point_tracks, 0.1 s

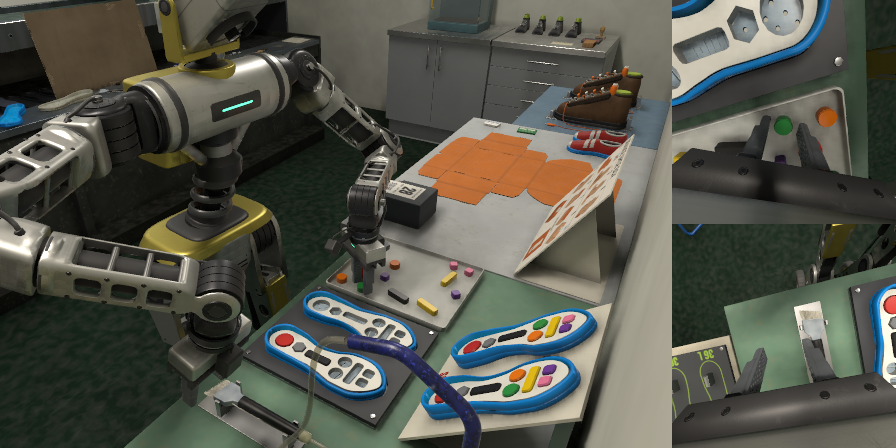R -194 237 754, -24 74 62, 55 -42 72, 50. L 59 131 1131, 1 86 51, -45 -45 77, 37. Base. Camera 1512, -1 -86 -51
0: (211.6, 333.5, 0.679)
1: (186.3, 398.7, 0.728)
2: (220.9, 367.9, 0.779)
10: (362.3, 236.3, 1.070)
11: (355.1, 275.0, 1.153)
12: (367.8, 288.9, 1.109)
base: (0.000, 0.000, 0.000)

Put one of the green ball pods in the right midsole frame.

0: (211.6, 333.3, 0.679)
1: (186.3, 398.4, 0.728)
2: (220.9, 367.7, 0.779)
10: (362.3, 236.3, 1.070)
11: (356.5, 276.5, 1.148)
12: (366.3, 287.3, 1.114)
